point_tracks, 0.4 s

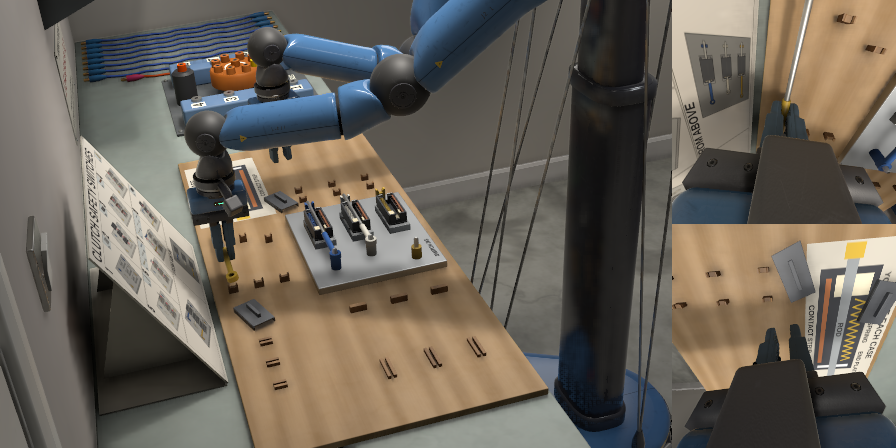R -112 -141 1847, 8 86 51, -93 25 -28, 17. L -193 48 1598, 6 87 50, 96 -18 19, 8. Base. Camera 890, -8 -86 -50
0: (272.6, 97.1, 1.787)
1: (288.1, 150.5, 1.852)
2: (270.8, 154.7, 1.842)
10: (215.1, 189.4, 1.538)
11: (232.0, 248.9, 1.601)
12: (215.8, 252.0, 1.595)
base: (0.000, 0.000, 0.000)

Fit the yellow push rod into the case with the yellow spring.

0: (270.6, 125.5, 1.754)
1: (285.9, 178.2, 1.823)
2: (270.0, 184.2, 1.806)
10: (250.2, 168.2, 1.534)
11: (261.2, 229.6, 1.595)
12: (249.7, 231.4, 1.591)
